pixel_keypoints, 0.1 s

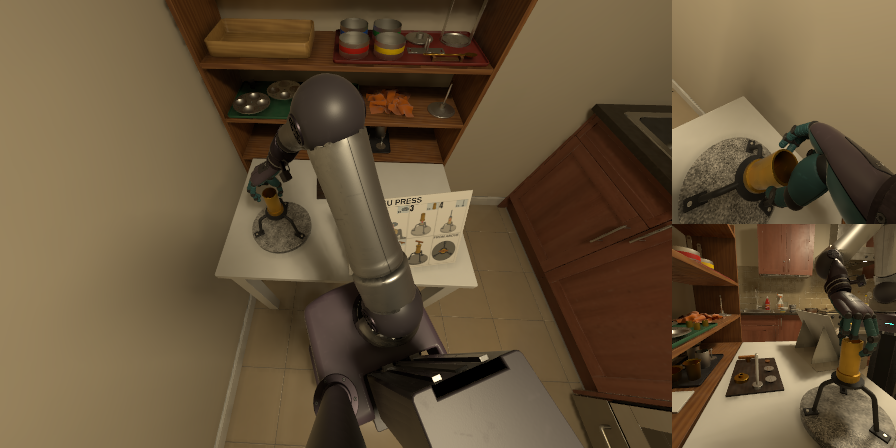R -233 -100 778, 1 51 86, -98 16 -9, 59, tips 15 10 125, 24 84 125, 6 84 126, -10 40 66, -22 39 59. Base. Camera 835, 0 -52 -86

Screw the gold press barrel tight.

R423419502443447514424465487t500500500i500501500m500500500r500500500l500500500 B500500500
